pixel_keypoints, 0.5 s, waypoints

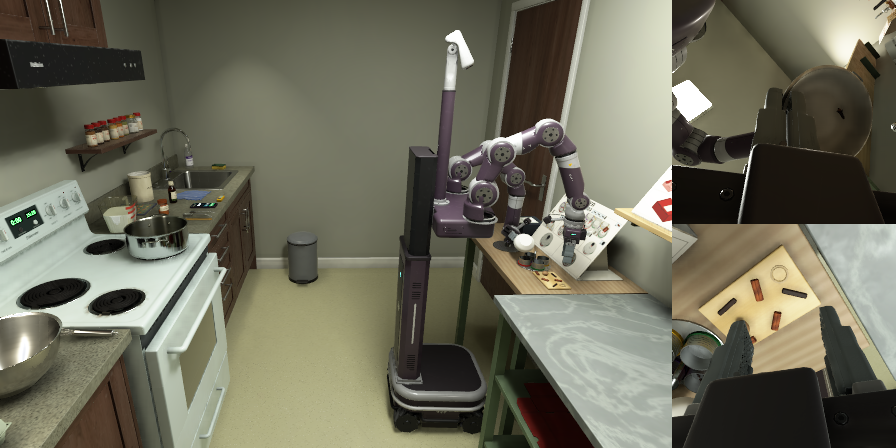R 876 123 1584, 1 94 35, -41 32 -85, 54. L 785 63 1827, -30 14 -94, 79 60 -16, 5. Base. Camera 808, 0 -94 -35

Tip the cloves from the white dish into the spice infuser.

R734503500 L671515501676523500673520499 B500500500
